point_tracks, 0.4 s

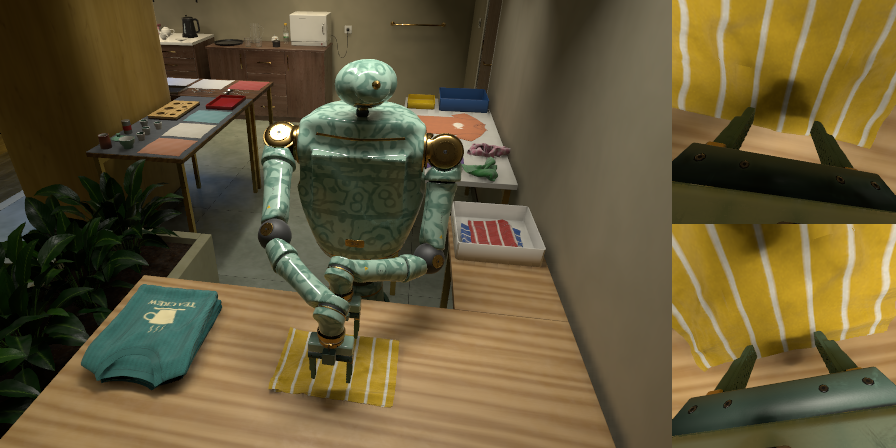R -13 393 1196, -1 89 46, 99 8 -13, 81. L 13 313 1334, 0 88 47, -99 -8 14, 79. Base. Camera 1801, 0 -86 -51
0: (330.3, 338.6, 1.140)
1: (311.0, 371.7, 1.203)
2: (349.3, 376.5, 1.189)
10: (339.8, 297.5, 1.278)
11: (322.8, 329.0, 1.341)
12: (356.4, 332.8, 1.327)
base: (0.000, 0.000, 0.000)

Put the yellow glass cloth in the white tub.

0: (330.5, 348.2, 1.154)
1: (311.4, 380.4, 1.217)
2: (349.2, 385.3, 1.203)
10: (340.3, 305.7, 1.293)
11: (323.0, 336.5, 1.356)
12: (357.2, 340.3, 1.342)
